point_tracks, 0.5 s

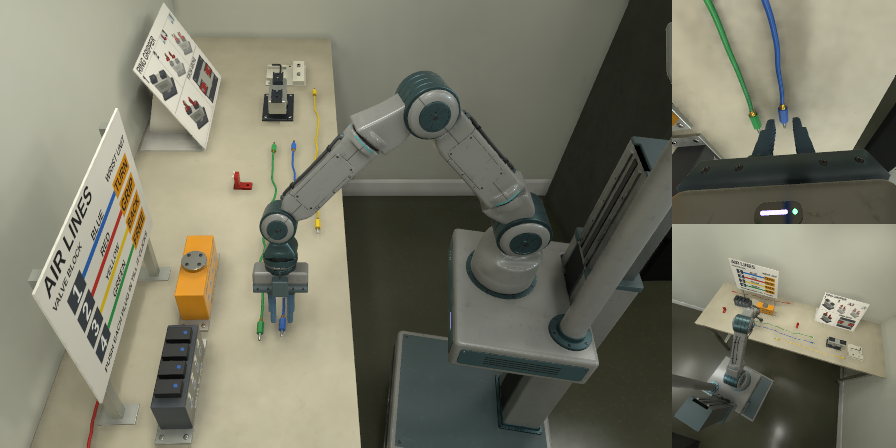R -115 196 1120, -3 90 44, 100 1 4, 24. Base. Camera 976, 4 -70 -71
0: (279.8, 266.3, 1.067)
1: (270.5, 314.8, 1.119)
2: (291.4, 314.8, 1.121)
base: (0.000, 0.000, 0.000)

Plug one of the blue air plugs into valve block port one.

0: (280.1, 273.3, 1.083)
1: (271.0, 320.8, 1.135)
2: (291.5, 320.8, 1.137)
